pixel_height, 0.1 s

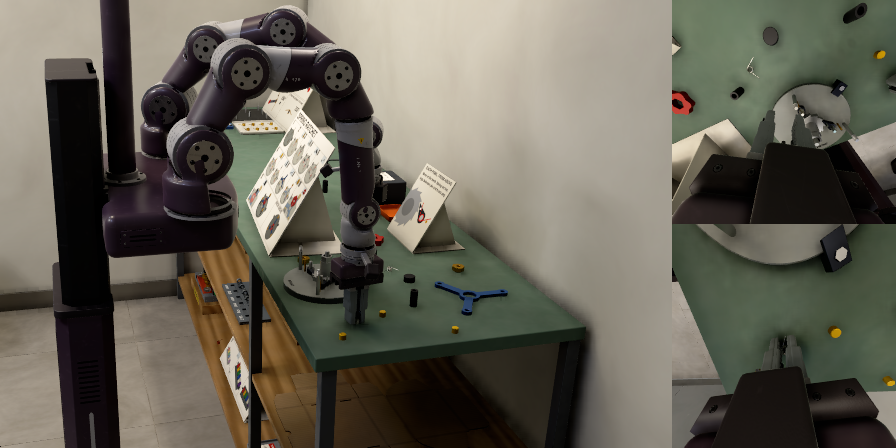R 67 738 1513, 0 100 0, 89 0 45, 11. L 86 641 1738, 0 100 0, -40 0 -92, 27. Base. Camera 756, 1 34 94, 100 -4 0

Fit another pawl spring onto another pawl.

R353297051500513500496 L380240083500504500500
